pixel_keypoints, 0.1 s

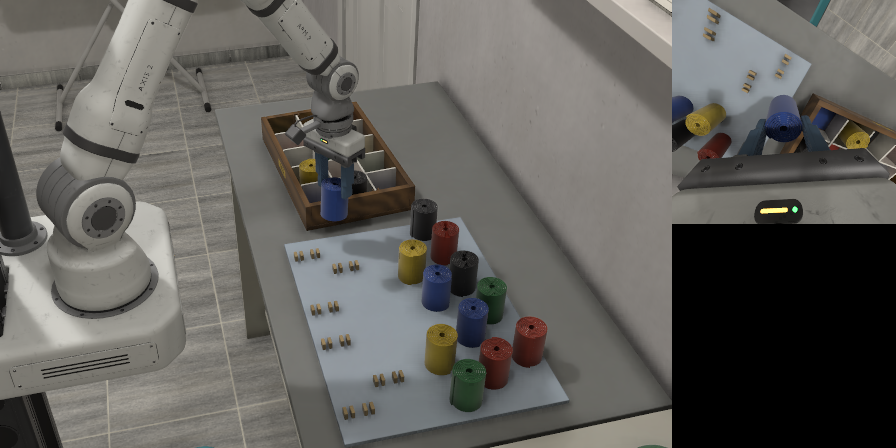R -2 -72 1566, 2 80 60, -73 -40 56, 49. Base. Camera 1804, -1 -80 -60

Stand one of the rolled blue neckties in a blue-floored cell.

R489332525502424526479406523
